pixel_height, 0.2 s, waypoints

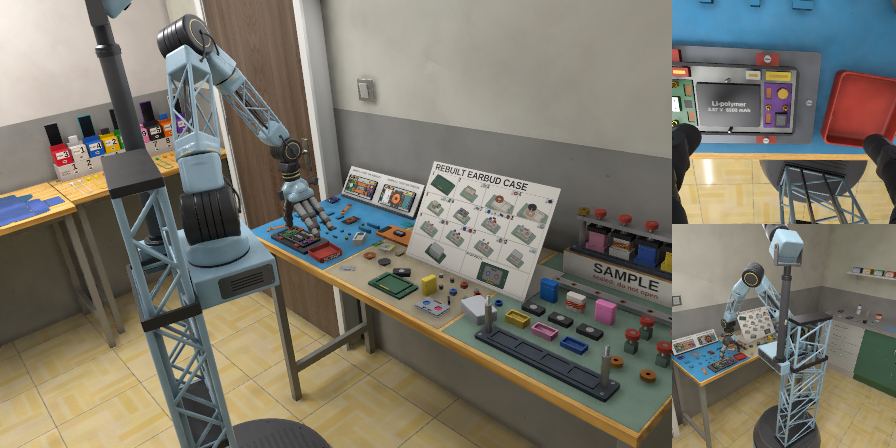R -209 767 1731, 6 100 -3, 63 -6 -78, 142, tips 0 -84 176, 30 125 157, 0 81 178, -30 125 157. Camera 851, -5 41 91, 99 12 0

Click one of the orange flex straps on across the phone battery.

R300223088500492500483t500509499i500501500m500490500r500500500
